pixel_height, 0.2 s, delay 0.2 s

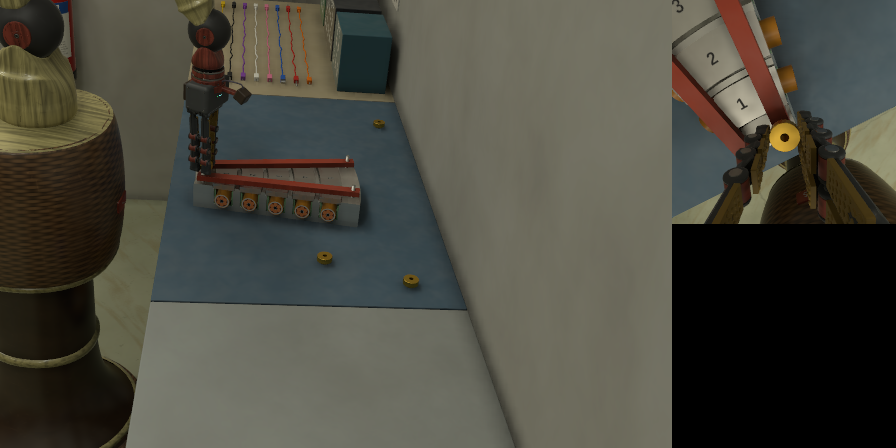R -192 827 1591, -1 100 0, -38 0 -92, 27. Base. Camera 935, 5 51 86, 100 -10 0

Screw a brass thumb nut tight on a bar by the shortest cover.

R204160104500500500492 B500500500
